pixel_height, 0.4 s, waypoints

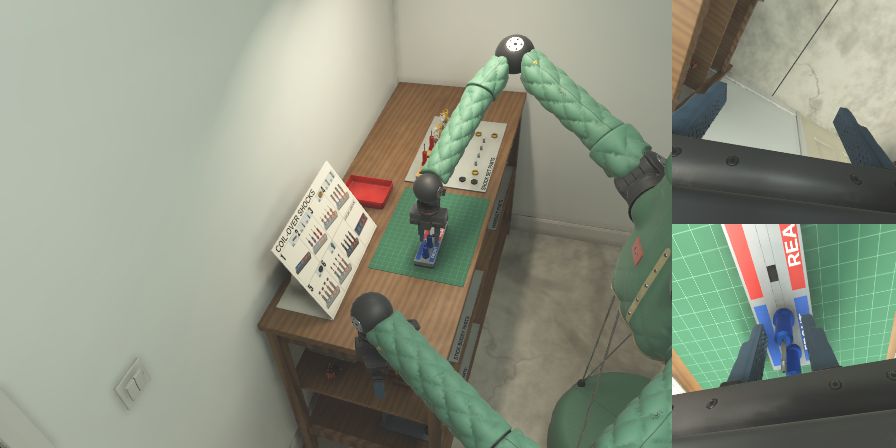R 133 1336 1350, 0 100 0, 94 0 -35, 36. L -46 1165 762, 0 100 0, -3 0 -100, 110. Base. Camera 1395, -8 67 73, 99 12 0

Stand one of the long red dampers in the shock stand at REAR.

R428224113 L379369230 B500500500
